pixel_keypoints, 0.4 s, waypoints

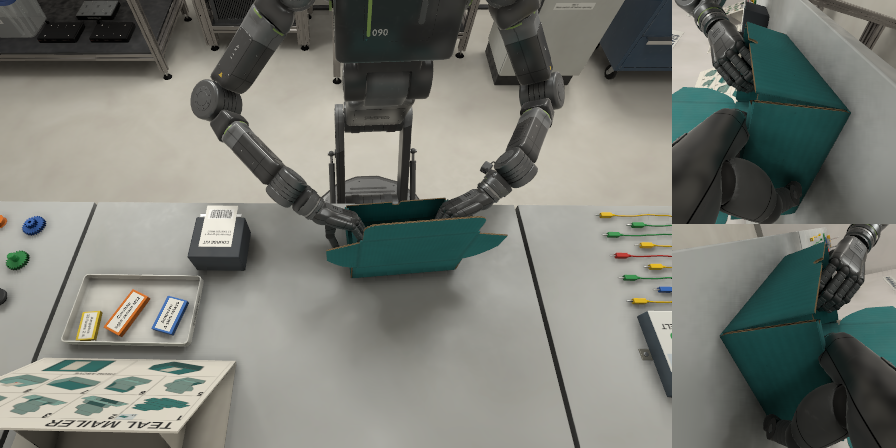R 33 62 971, 22 89 40, 97 -22 -3, 27, tips 15 26 124, 21 68 125, 5 68 125, -12 68 122, -28 70 109. L 278 39 974, -12 93 36, 99 9 10, 21, tips 16 -35 124, 21 -71 124, 4 -69 125, -12 -67 120, -27 -71 109. Base. Camera 1740, -2 -51 -86

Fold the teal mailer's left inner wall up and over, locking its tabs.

R502473512504542509520536510t500500500i500500500m500501500r500500500l500500500 L614452499615522500604523502t500495498i500501500m500501500r500501501l500500500 B500500500
